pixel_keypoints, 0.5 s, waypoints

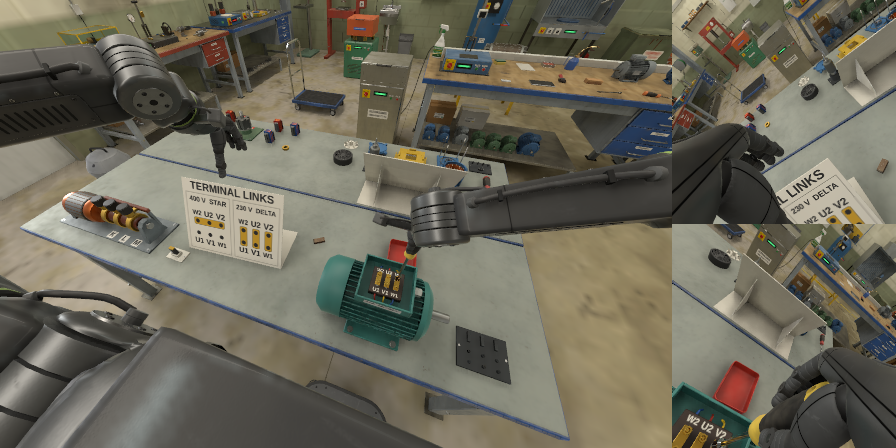R 168 43 495, -2 66 75, 47 -66 59, 21, tips 13 21 104, 18 52 104, 4 56 104, -11 49 101, -23 52 92. L -220 -139 476, 0 64 76, -12 76 -64, 81, tips 13 10 103, 18 -89 104, 3 -90 105, -11 -90 102, -24 -88 86. Base. Camera 802, 0 -64 -77

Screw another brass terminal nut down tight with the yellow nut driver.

R595462478575528493578516475t501527490i499489496m500487495r500499500l500501500 L372311501386423501406382501 B500500500
